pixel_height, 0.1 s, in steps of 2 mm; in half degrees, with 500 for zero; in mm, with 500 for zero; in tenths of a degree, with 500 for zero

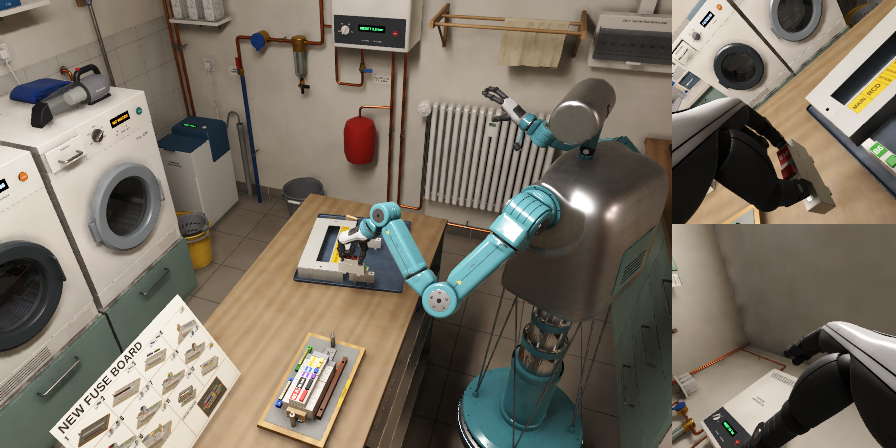R 541 720 1718, -52 22 82, -40 -91 -1, 96, tips 15 -12 123, 21 106 124, 4 106 125. L 20 989 1192, 0 100 0, 96 0 -27, 21, tips 15 -20 124, 17 -73 125, 5 -41 64. Base. Camera 2014, -2 58 81, 100 3 0

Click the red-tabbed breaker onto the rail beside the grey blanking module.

R489105647500500500500t500500500i500500500m500500500 L345270513500502500485t505458483i505542481m500500500 B500500500
